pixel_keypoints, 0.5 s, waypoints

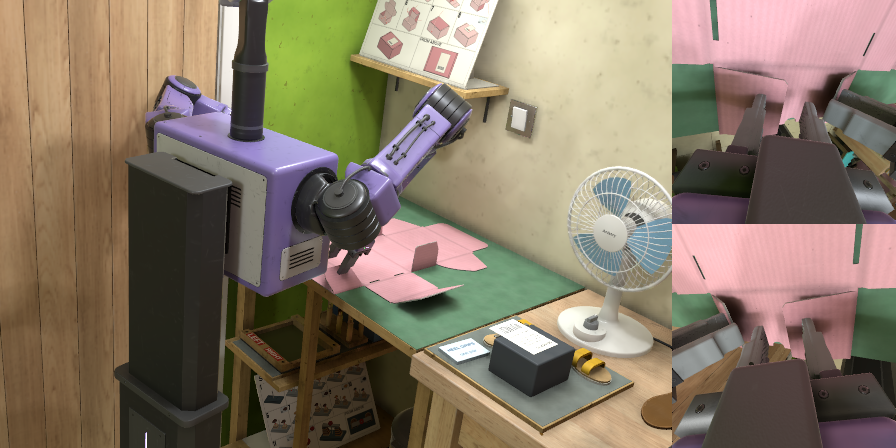R 6 90 1916, -37 66 65, 51 73 -45, 40. L -49 58 1978, 19 98 3, 60 -9 -79, 40. Base. Camera 864, 10 -92 -38

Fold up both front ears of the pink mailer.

R519517502494549502505575505 L468472504486541501472544501 B500500500
